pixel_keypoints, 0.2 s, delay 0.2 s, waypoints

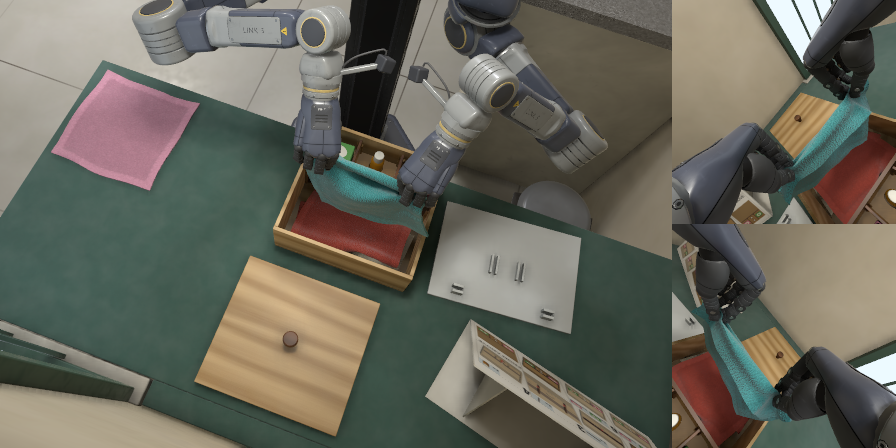R -19 -111 961, -8 40 91, 1 92 -40, 1, tips 14 35 126, 20 51 126, 4 50 127, -13 47 122, -27 49 109. L 129 -60 950, -8 39 92, 63 -69 35, 0, tips 14 -37 126, 20 -52 126, 4 -52 126, -13 -47 122, -27 -49 110. Base. Camera 1130, 7 -36 -93

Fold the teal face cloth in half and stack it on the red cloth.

R486327454480387456480398457t503524491i500490495m501492496r500501500l500500500 L583376455569433456563440457t503476491i500514495m501507496r500500500l500500500 B500500500
